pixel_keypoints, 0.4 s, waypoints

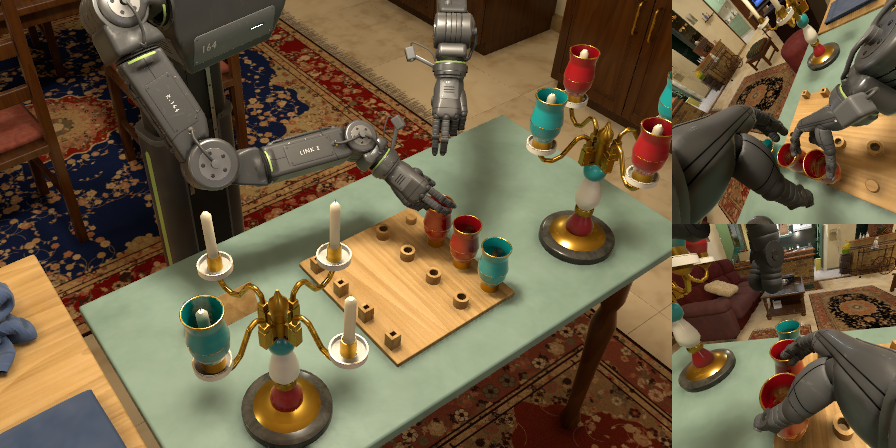R 208 -58 1484, 72 30 63, 35 62 -70, 69, tips 13 -2 105, 20 80 105, 5 80 105, -8 34 56, -18 33 50. L 199 -167 1438, 1 75 67, 9 -66 74, 68, tips 13 1 105, 20 -79 106, 5 -79 105, -8 -33 56, -18 -33 50. Base. Camera 1090, -1 -74 -67

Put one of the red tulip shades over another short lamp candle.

R562426499591436500612479497t500500500i500500500m500500500r500500500l500500500 L606290500600350501601391498t500500500i500500500m500500500r500500500l500500499 B500500500
